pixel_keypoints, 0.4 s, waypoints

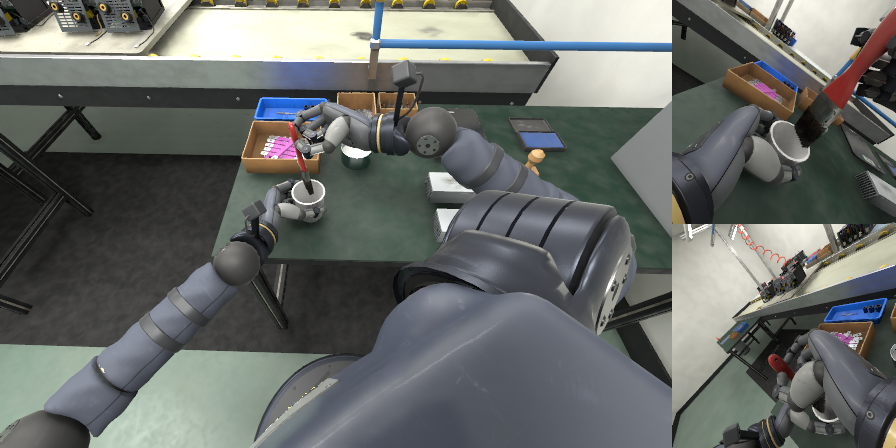R -75 -135 463, -89 45 5, -36 -78 52, 6, tips 18 31 106, 18 61 108, 6 45 63, -10 43 55, -22 42 50. L -52 -58 604, 81 -20 55, 50 72 -48, 57, tips 16 -9 124, 21 -81 126, 5 -81 125, -12 -80 122, -27 -78 109. Camera 521, 0 -56 -83

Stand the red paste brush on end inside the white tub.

R517357566458407568455396558t501508496i502490494m500500500r500499501l500500500 L422472501482474507469445495t499488499i500505499m500503500r499502500l500501500
